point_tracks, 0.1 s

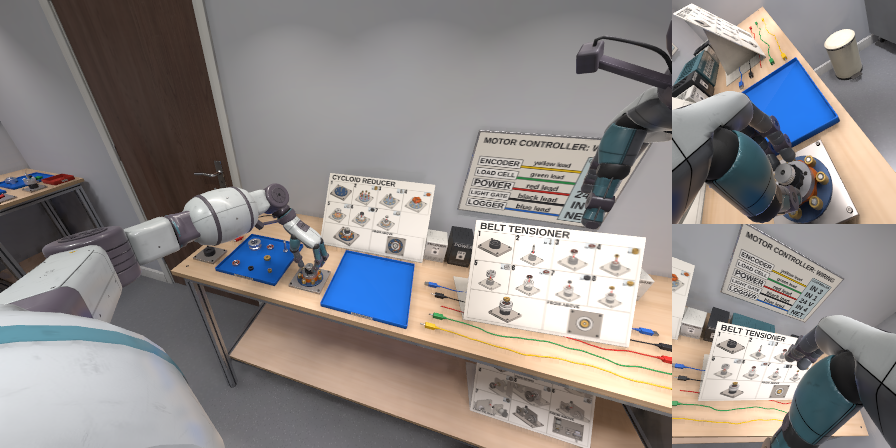R 401 -38 406, 0 85 53, 66 -39 64, 119, tips 21 -13 152, 30 130 154, 6 130 155. L -94 137 901, 0 86 52, -96 -14 23, 31, tips 22 -32 154, 35 -83 155, 9 -83 155. Camera 663, 0 -85 -53
0: (642.8, 115.4, 0.343)
1: (593.1, 215.1, 0.361)
2: (595.8, 184.7, 0.450)
3: (0.021, -0.013, 0.152)
4: (0.030, 0.130, 0.154)
5: (0.006, 0.130, 0.155)
10: (305.2, 233.8, 0.839)
11: (300.5, 261.8, 0.907)
12: (314.5, 264.3, 0.895)
13: (0.022, -0.032, 0.154)
14: (0.035, -0.083, 0.155)
15: (0.009, -0.083, 0.155)

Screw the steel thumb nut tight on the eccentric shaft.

0: (643.3, 115.4, 0.342)
1: (593.7, 215.2, 0.361)
2: (596.3, 184.7, 0.450)
10: (304.6, 234.1, 0.837)
11: (299.4, 263.9, 0.898)
12: (316.0, 262.2, 0.903)
13: (0.021, -0.030, 0.154)
14: (0.034, -0.086, 0.155)
15: (0.009, -0.089, 0.154)
